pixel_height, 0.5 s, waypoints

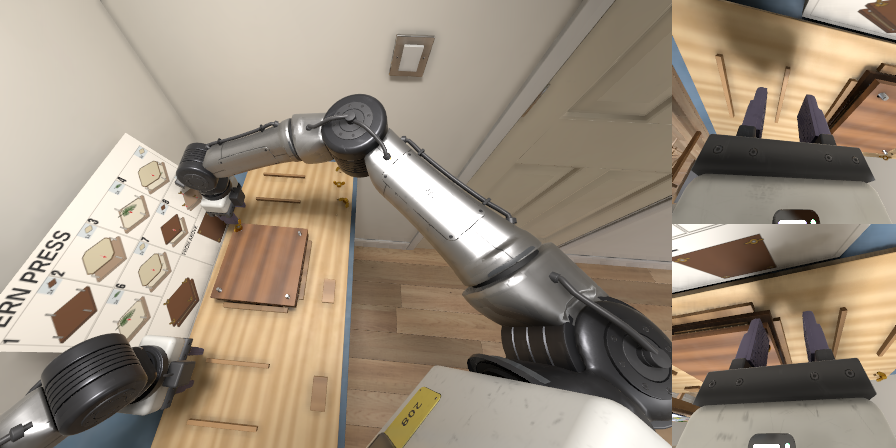R -278 522 321, 0 100 0, 9 0 100, 44. L -279 490 -35, 0 100 0, 8 0 100, 40. Base. Camera 603, 0 88 48, 100 0 0

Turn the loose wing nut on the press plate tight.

R250218081500500500500 L186366113500500500500 B500500500
